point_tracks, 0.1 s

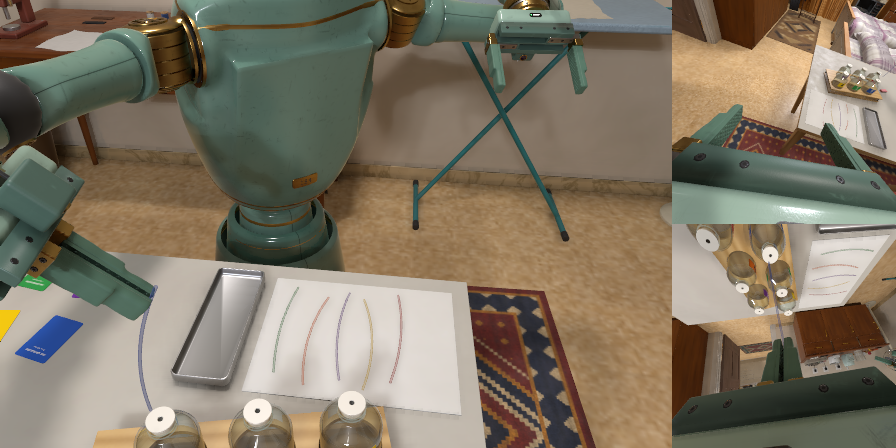R -154 55 386, 67 57 47, -6 -59 80, 3. L 302 -208 756, 0 93 -37, -100 -1 -3, 110. Camera 544, 0 -81 -59
0: (-29.3, 202.2, 0.329)
1: (127.0, 306.5, 0.377)
2: (134.8, 285.4, 0.395)
10: (527.3, 19.0, 0.800)
11: (495.3, 81.6, 0.754)
12: (582.2, 83.0, 0.758)

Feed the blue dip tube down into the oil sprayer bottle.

0: (-25.4, 202.8, 0.331)
1: (129.1, 308.3, 0.377)
2: (137.9, 284.1, 0.398)
10: (527.3, 19.0, 0.800)
11: (495.4, 81.6, 0.754)
12: (582.3, 83.0, 0.758)
